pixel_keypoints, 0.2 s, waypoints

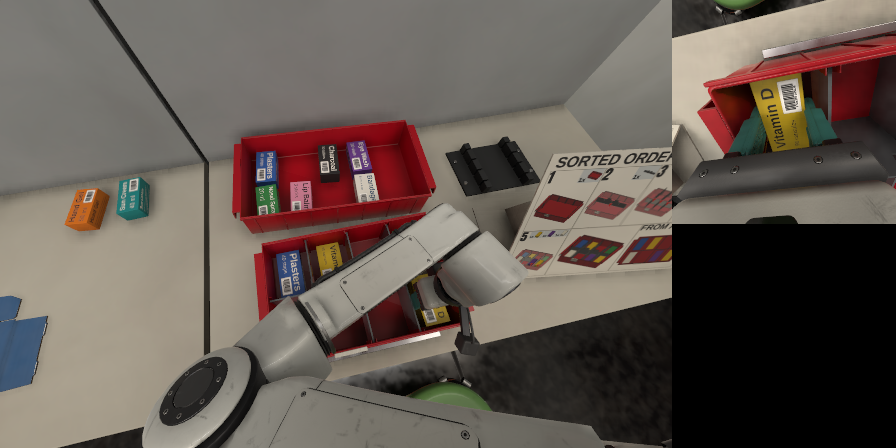R 192 156 546, 0 43 90, -98 18 -9, 50. Base. Head -24 65. Camera 1413, 0 -43 -90

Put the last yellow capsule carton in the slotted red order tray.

R611595525603607519575617521 B500500500 E502499
